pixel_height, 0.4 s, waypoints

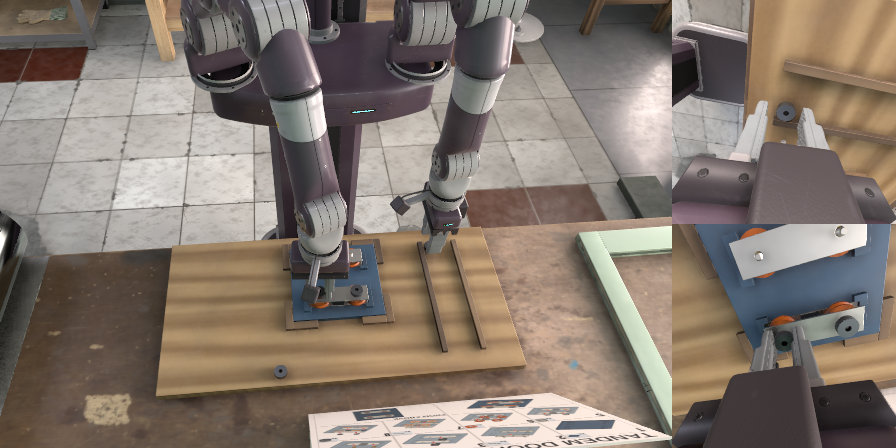R -5 833 501, 0 100 0, 100 0 3, 20. L 216 851 634, 0 100 1, 11 1 -99, 36. Base. Camera 899, 2 79 62, 100 -3 0

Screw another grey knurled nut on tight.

R319289065500604500492 B500500500
